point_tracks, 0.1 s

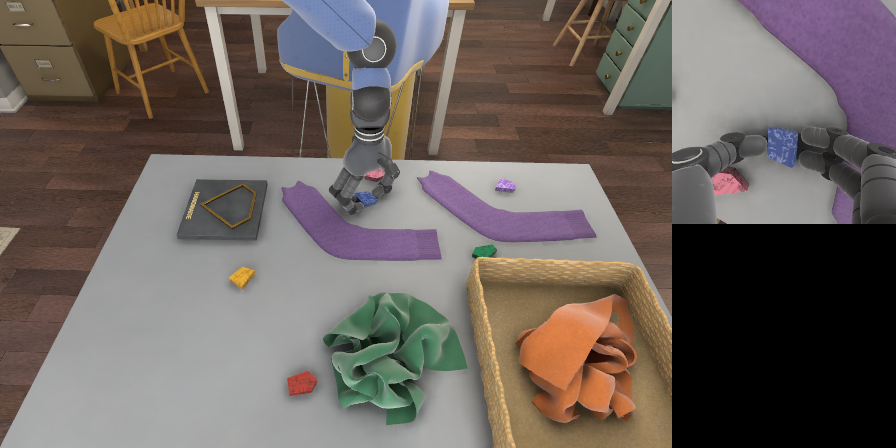R 69 -53 1045, 1 69 73, -84 41 -37, 37, tips 0 -31 158, 15 29 160, -15 29 160. Camera 726, 0 -69 -73
0: (366.9, 158.8, 0.958)
1: (374.8, 195.1, 1.055)
2: (354.6, 204.8, 1.034)
3: (0.000, -0.031, 0.158)
4: (0.015, 0.029, 0.160)
5: (-0.015, 0.029, 0.160)

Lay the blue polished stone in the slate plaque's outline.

0: (366.2, 157.3, 0.955)
1: (374.5, 193.8, 1.053)
2: (353.8, 203.5, 1.032)
